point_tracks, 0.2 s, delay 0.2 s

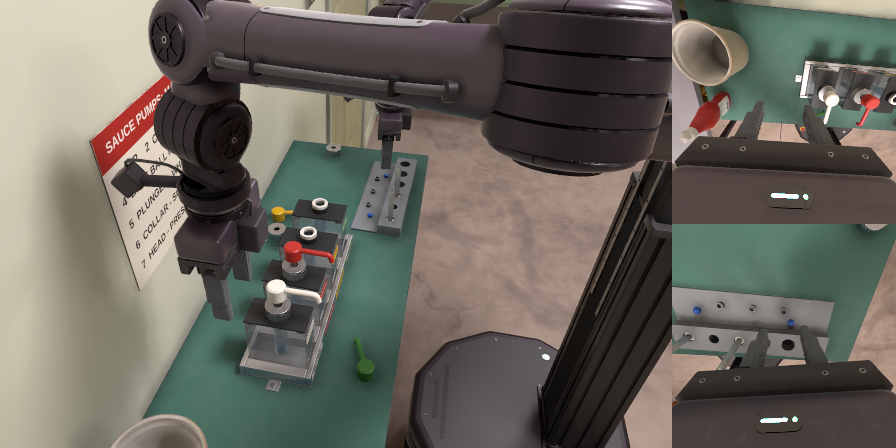R 110 -147 1171, -1 78 63, 7 -63 78, 42. L -117 74 606, 0 77 63, 22 -62 75, 51. Base. Camera 1434, 0 -77 -63
0: (389.3, 106.2, 1.096)
1: (385.2, 163.8, 1.148)
2: (385.1, 148.9, 1.195)
10: (217.0, 204.3, 0.529)
11: (242.7, 267.0, 0.632)
12: (219.9, 311.7, 0.579)
base: (0.000, 0.000, 0.000)

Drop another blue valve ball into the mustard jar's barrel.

0: (390.4, 112.0, 1.116)
1: (386.2, 168.2, 1.168)
2: (387.4, 153.2, 1.216)
10: (216.7, 203.9, 0.529)
11: (242.4, 266.8, 0.632)
12: (219.5, 311.5, 0.579)
